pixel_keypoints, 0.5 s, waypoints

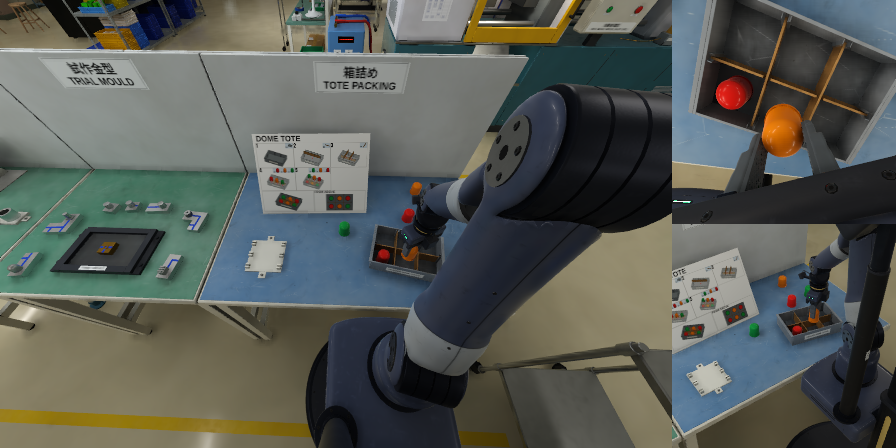R 235 79 687, 0 59 81, 92 -32 24, 39. Base. Camera 713, 0 -59 -80

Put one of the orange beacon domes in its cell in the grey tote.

R581521576568552572573549558 B500500500
